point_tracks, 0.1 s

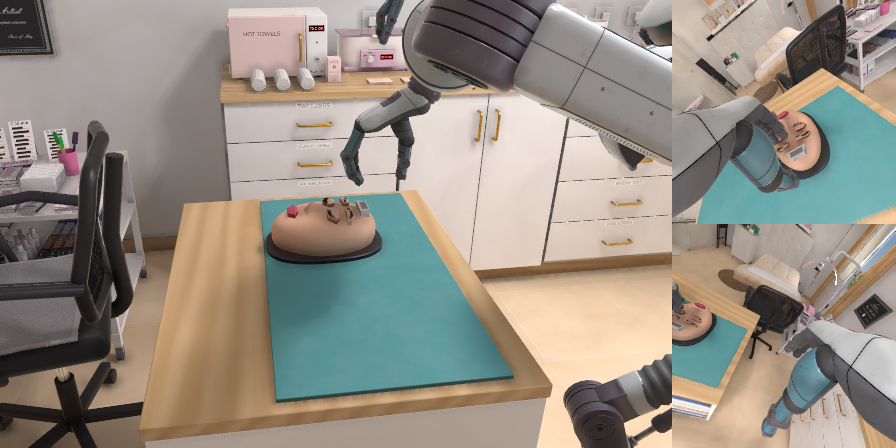R 183 -440 1382, 0 90 44, -100 -1 1, 119, tips 21 -14 152, 30 130 154, 6 130 155. L 83 -103 1144, -1 89 45, 99 -6 14, 65, tips 20 -14 154, 31 -100 156, 6 -100 156. Base. Camera 1371, 0 -90 -44
0: (415.9, -19.6, 1.329)
1: (442.4, 35.7, 1.381)
2: (383.2, 35.5, 1.383)
3: (0.021, -0.014, 0.152)
4: (0.030, 0.130, 0.154)
5: (0.006, 0.130, 0.155)
10: (380.5, 109.6, 1.090)
11: (399.0, 169.2, 1.150)
12: (356.0, 171.2, 1.138)
13: (0.020, -0.014, 0.154)
14: (0.031, -0.100, 0.156)
15: (0.006, -0.100, 0.156)
base: (0.000, 0.000, 0.000)

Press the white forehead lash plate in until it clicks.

0: (416.0, -19.5, 1.329)
1: (442.6, 35.7, 1.381)
2: (383.2, 35.5, 1.383)
10: (394.6, 91.7, 1.068)
11: (418.0, 153.2, 1.127)
12: (365.8, 155.7, 1.115)
13: (0.021, -0.007, 0.153)
14: (0.030, -0.109, 0.155)
15: (0.006, -0.108, 0.155)
